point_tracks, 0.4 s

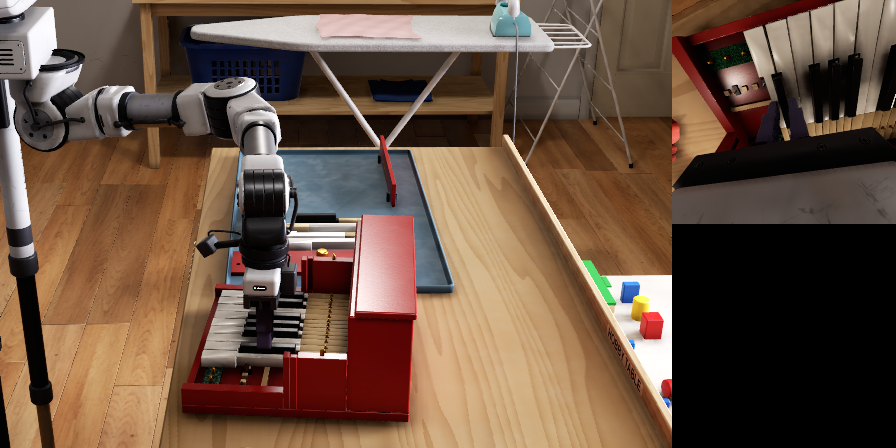R -102 162 1547, -2 91 40, 5 -40 91, 14. Base. Camera 843, 1 -91 -40
0: (263.3, 260.3, 1.499)
1: (262.9, 340.9, 1.532)
2: (265.6, 329.2, 1.563)
base: (0.000, 0.000, 0.000)

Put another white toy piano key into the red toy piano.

0: (262.4, 230.9, 1.545)
1: (261.9, 310.8, 1.575)
2: (264.8, 298.1, 1.611)
